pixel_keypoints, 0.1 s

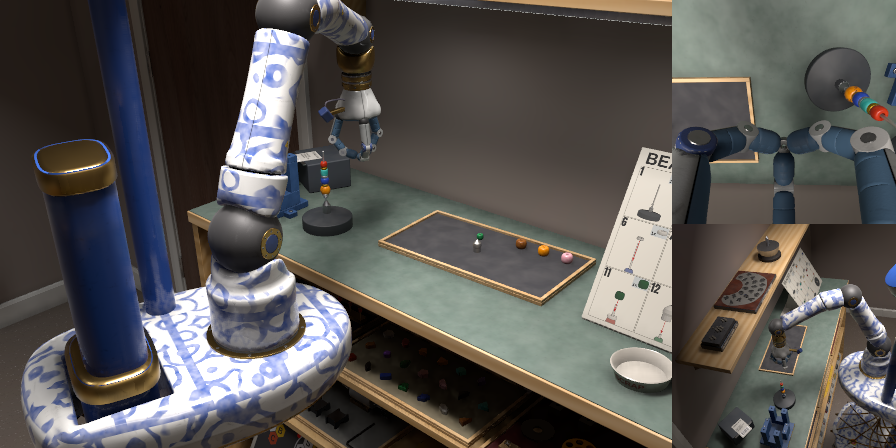R 49 -134 1525, 5 91 42, -26 -39 88, 9, tips 0 -12 133, 11 6 132, -11 6 133. Base. Camera 694, -5 -91 -42

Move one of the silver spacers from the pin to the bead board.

R539335489543423492540418487t500504497i495497497m506497496
